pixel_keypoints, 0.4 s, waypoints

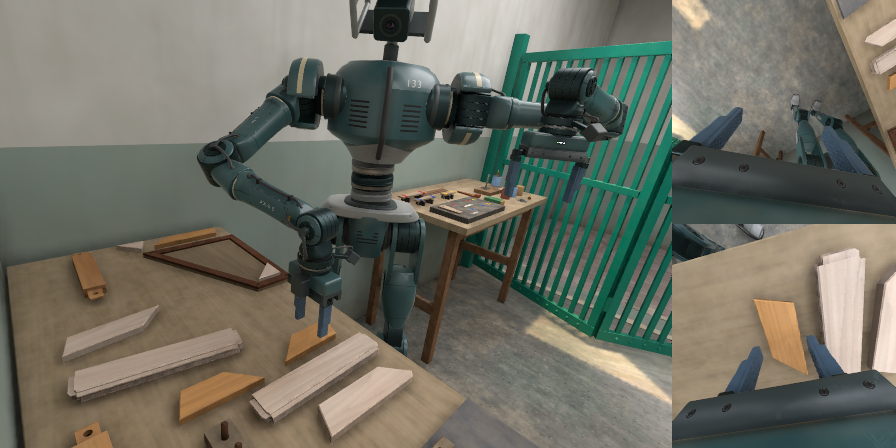R -51 199 703, -9 93 35, 68 31 -66, 62. L 422 -64 716, -9 93 35, -99 -11 5, 110. Base. Camera 487, 9 -93 -35

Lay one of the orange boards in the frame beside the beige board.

R477582513 B500500500
